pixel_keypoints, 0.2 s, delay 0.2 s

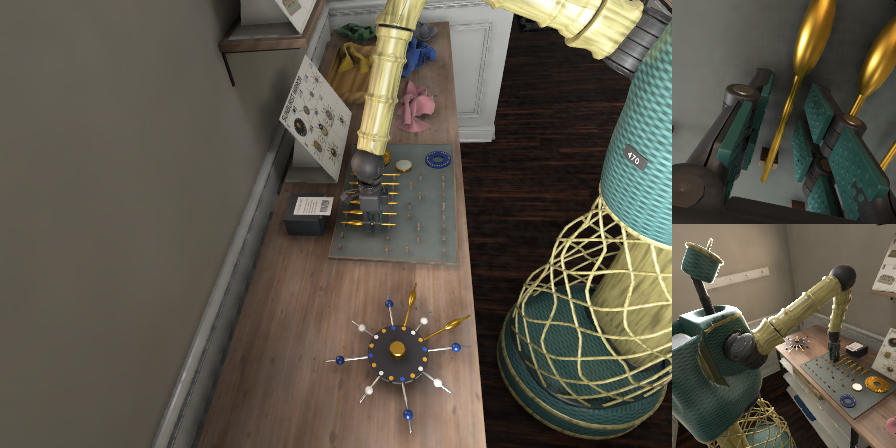R 114 -4 1257, 13 66 74, 16 -75 65, 27. Camera 966, -13 -67 -73

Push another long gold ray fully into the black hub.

R534454501535500508537493494
